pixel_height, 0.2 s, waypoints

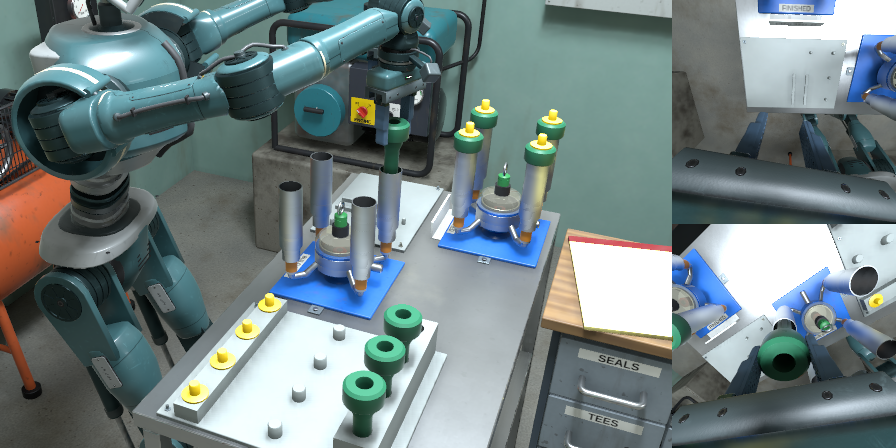R 112 503 1212, 0 100 0, -68 0 -74, 54. L 103 511 1486, 1 100 -1, -56 -1 -83, 42. Base. Camera 783, 1 49 87, 100 -2 0

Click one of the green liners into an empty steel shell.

R391150245500500500491 L379084272
